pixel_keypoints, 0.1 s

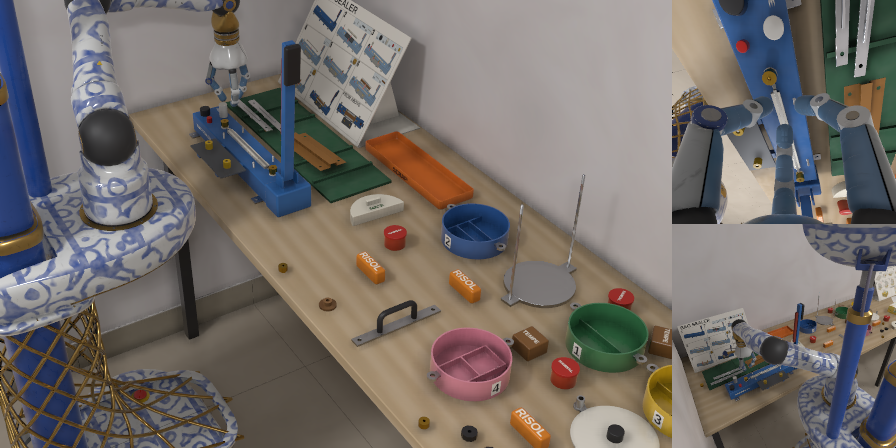R -256 -311 2354, 1 81 58, 98 12 -17, 26, tips 0 -21 146, 18 10 146, -18 11 147. Base. Camera 1245, 0 -82 -58

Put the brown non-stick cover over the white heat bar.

R395243499388308499408311499t500501500i500500500m500500500 B500500500
